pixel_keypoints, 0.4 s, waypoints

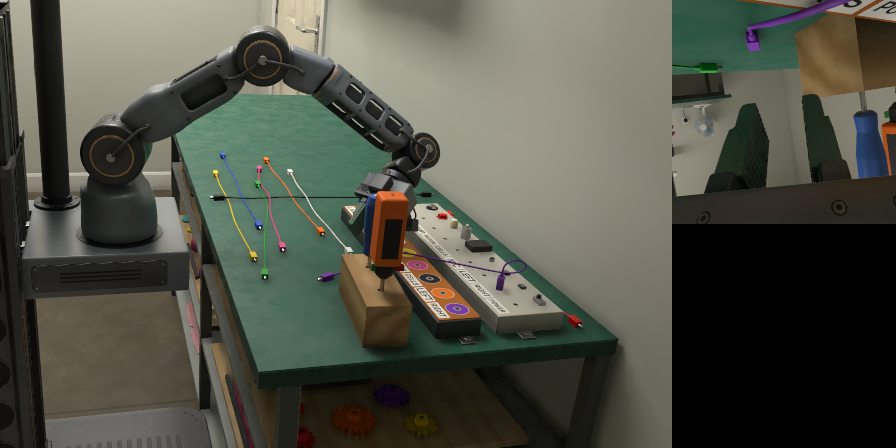R 51 8 1342, -53 75 -41, 80 27 -54, 28. Base. Camera 576, 8 -93 -36

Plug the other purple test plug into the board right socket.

R535461517494523506516534509 B500500500
